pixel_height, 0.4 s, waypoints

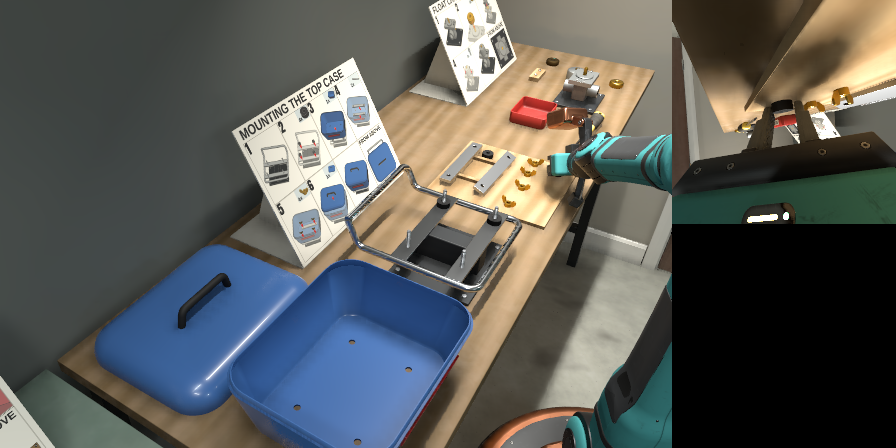R 531 770 1240, -3 60 80, -100 0 -4, 29. Camera 786, 0 60 80, 100 0 0

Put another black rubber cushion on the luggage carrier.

R557164032500500500487
